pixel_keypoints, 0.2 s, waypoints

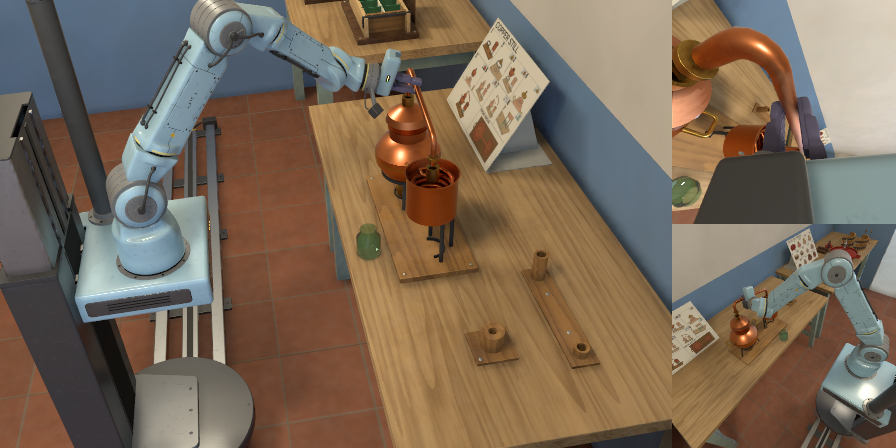R 180 -315 1713, 97 20 14, 23 -65 -73, 14. Base. Camera 1176, -6 -78 -62

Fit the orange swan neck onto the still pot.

R527282503575306501579293504
